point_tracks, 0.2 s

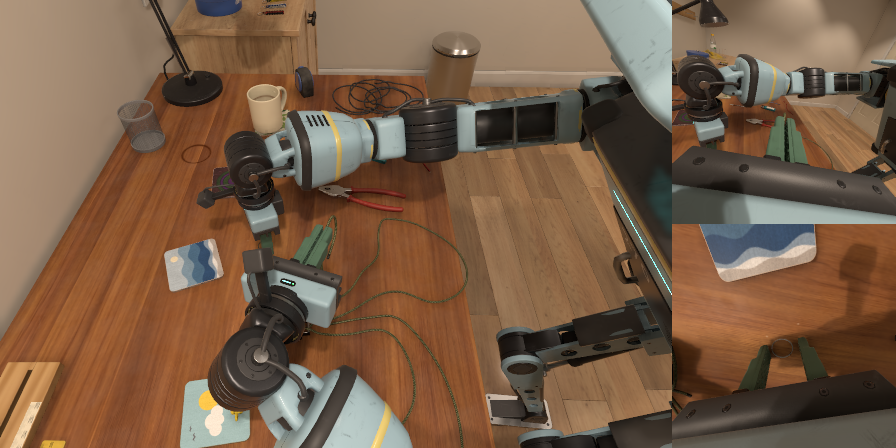R -142 34 842, 0 66 75, -38 -69 61, 39. L -20 17 582, 34 -64 69, 94 25 -23, 3. Camera 667, -1 -66 -75
0: (254.9, 197.4, 0.752)
1: (267.7, 251.3, 0.824)
2: (259.3, 229.7, 0.860)
10: (283.1, 302.9, 0.499)
11: (328.3, 237.6, 0.579)
12: (312.9, 233.3, 0.584)

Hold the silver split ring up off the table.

0: (255.2, 198.4, 0.754)
1: (267.7, 252.2, 0.826)
2: (259.6, 231.3, 0.862)
10: (282.7, 303.0, 0.499)
11: (328.7, 237.9, 0.579)
12: (311.7, 233.2, 0.585)
